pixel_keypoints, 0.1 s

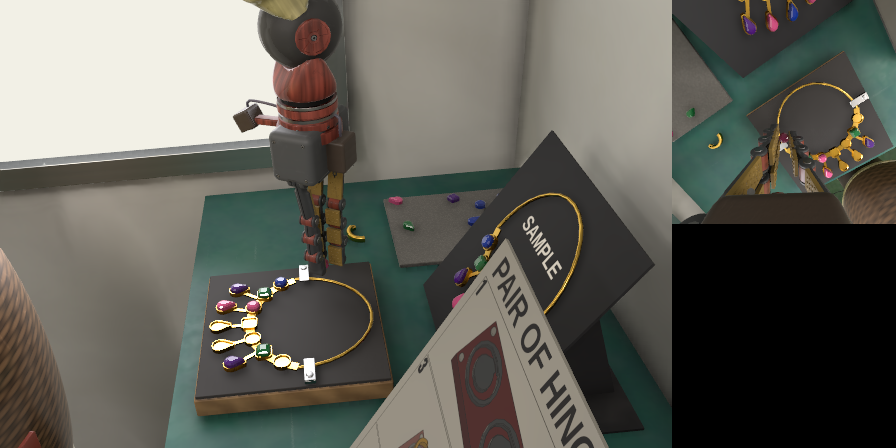R -17 36 828, 7 83 56, -44 53 -72, 14. Camera 567, -6 -83 -55

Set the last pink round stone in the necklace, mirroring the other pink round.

R438445457455567458442589461
